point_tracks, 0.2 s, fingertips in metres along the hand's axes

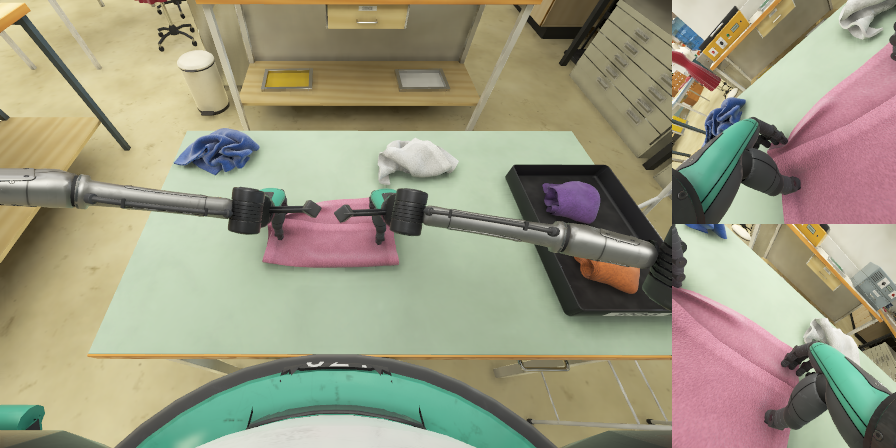R 97 0 661, 0 54 84, -3 -84 54, 71, tips 15 4 124, 21 87 125, 4 92 126, -13 87 122, -26 85 110. L -130 -2 661, 0 55 84, 4 84 -55, 60, tips 15 -15 127, 21 -85 128, 4 -94 126, -13 -96 121, -28 -97 106. Base. Head 0 54. Camera 1372, 0 -55 -84
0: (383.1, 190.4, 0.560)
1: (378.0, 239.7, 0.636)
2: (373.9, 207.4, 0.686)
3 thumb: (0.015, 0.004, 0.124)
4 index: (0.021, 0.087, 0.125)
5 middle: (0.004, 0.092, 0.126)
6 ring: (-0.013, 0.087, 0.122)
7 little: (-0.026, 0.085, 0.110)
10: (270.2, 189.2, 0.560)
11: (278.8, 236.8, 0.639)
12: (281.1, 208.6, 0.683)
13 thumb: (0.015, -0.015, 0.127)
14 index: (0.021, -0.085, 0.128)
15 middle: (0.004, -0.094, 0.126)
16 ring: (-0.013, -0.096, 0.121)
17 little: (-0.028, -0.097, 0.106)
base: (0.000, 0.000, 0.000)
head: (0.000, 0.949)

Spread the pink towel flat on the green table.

0: (383.0, 191.0, 0.564)
1: (377.6, 237.0, 0.645)
2: (374.3, 210.1, 0.686)
3 thumb: (0.015, 0.007, 0.124)
4 index: (0.021, 0.086, 0.125)
5 middle: (0.004, 0.091, 0.125)
6 ring: (-0.013, 0.084, 0.122)
7 little: (-0.027, 0.087, 0.109)
10: (270.1, 191.6, 0.566)
11: (278.5, 238.8, 0.644)
12: (280.8, 209.6, 0.689)
13 thumb: (0.016, -0.012, 0.126)
14 index: (0.021, -0.089, 0.127)
16 ring: (-0.013, -0.093, 0.121)
17 little: (-0.028, -0.094, 0.107)
